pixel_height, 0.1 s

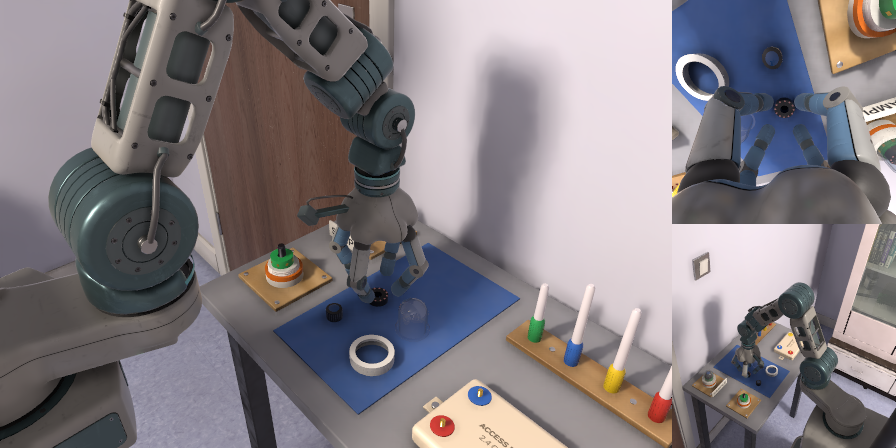R 37 549 656, 0 100 0, 48 0 88, 46, tips 0 -33 157, 32 0 157, 0 32 158, -32 0 157. Camera 591, -2 56 83, 100 4 0

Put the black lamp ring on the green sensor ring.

R376285028500500500500t500499500i500500500m500499499r500500500
